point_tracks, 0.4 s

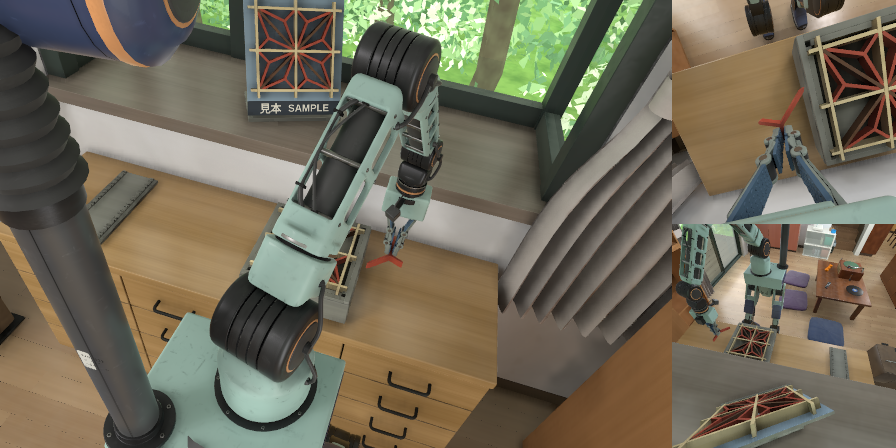R 137 54 1099, -12 72 68, -96 -27 11, 5. Base. Camera 934, 12 -71 -69
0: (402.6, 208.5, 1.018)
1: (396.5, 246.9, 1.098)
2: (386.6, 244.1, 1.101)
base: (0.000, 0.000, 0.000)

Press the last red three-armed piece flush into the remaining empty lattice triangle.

0: (365.6, 186.6, 1.033)
1: (360.4, 227.0, 1.110)
2: (353.3, 223.4, 1.116)
